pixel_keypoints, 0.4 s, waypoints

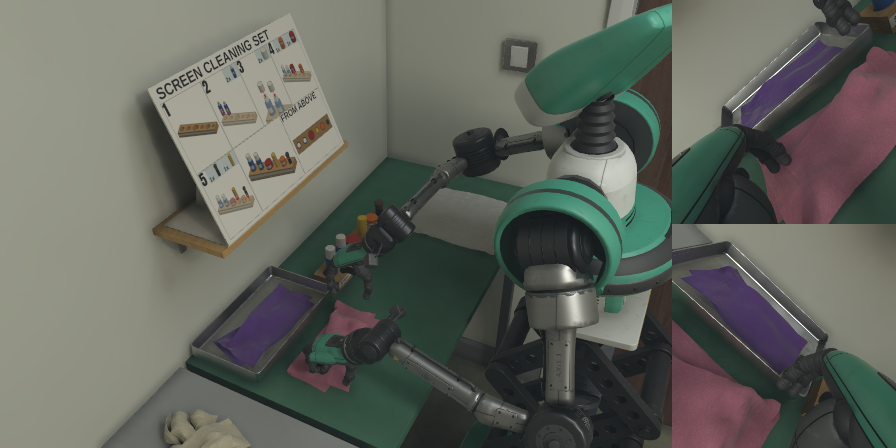R 32 149 1432, 6 82 57, -92 -17 34, 61, tips 15 9 124, 24 84 126, 6 85 125, -10 40 66, -21 39 60. L -10 304 1324, -7 76 65, 81 42 -40, 61, tips 15 -9 124, 24 -84 125, 6 -85 125, -10 -41 66, -21 -39 59. Base. Camera 1029, -5 -82 -57

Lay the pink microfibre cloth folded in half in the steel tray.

R510534500531604499496592501t500500500i500500500m500499500r500500499l501501499 L498664503511736502478704504t500500500i500500500m500500499r500500500l501500500 B500500500
